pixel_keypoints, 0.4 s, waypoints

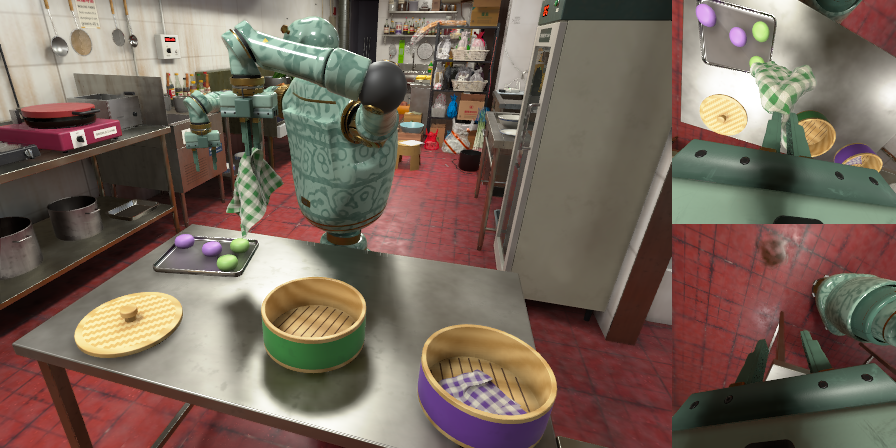R -452 -199 1395, -1 91 42, 95 -13 29, 46. L -182 -163 881, 0 91 42, 99 5 -11, 9. Base. Camera 554, 1 -91 -42

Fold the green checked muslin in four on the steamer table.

R375366456371420461388419453 L386303556396384553387383552 B500500500
